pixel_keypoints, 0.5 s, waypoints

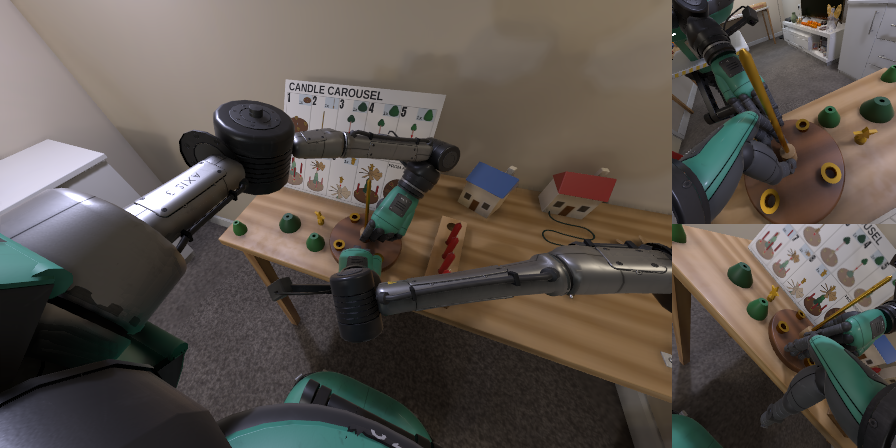R 31 127 471, 7 62 78, 10 -78 61, 96, tips 15 -12 123, 21 106 124, 4 106 126, -13 107 122, -28 104 102. L 74 20 535, -31 46 83, 46 -69 55, 11, tips 16 -29 124, 16 -64 125, 7 -45 62, -10 -43 55, -22 -42 51. Base. Head 23 42. Camera 473, -6 -64 -76

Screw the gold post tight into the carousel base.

R514546518512633506515556511t500500500i500500500m500494501r500500500 L553476487532506493527514508t501486496i502514496m500500500r500501500l500500500 B500500500
